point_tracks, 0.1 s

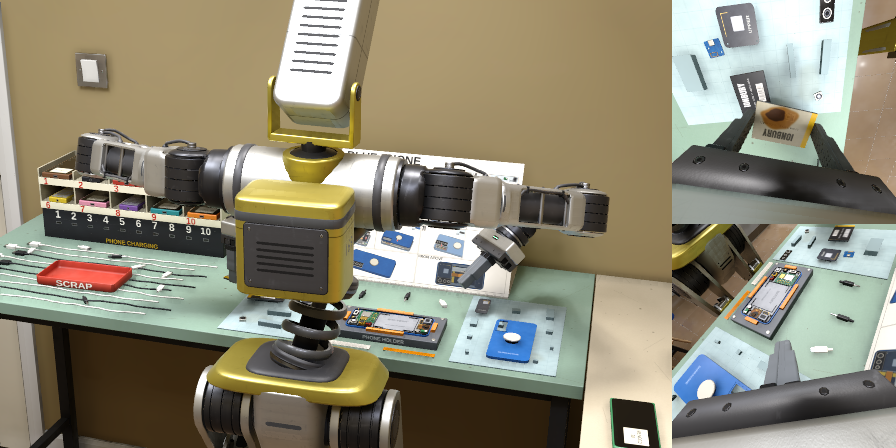R 267 118 2005, -71 70 -5, -38 -32 87, 0. L -184 97 2026, -1 94 34, -57 27 -77, 79. Base. Camera 871, 1 -94 -34
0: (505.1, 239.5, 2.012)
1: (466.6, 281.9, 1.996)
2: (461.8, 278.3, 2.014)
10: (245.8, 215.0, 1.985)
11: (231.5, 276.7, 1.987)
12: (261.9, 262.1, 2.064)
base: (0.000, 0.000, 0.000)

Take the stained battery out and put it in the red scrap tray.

0: (505.0, 240.1, 2.012)
1: (466.5, 282.5, 1.997)
2: (461.7, 278.9, 2.014)
10: (223.5, 213.4, 2.003)
11: (215.5, 274.6, 2.005)
12: (234.5, 260.2, 2.081)
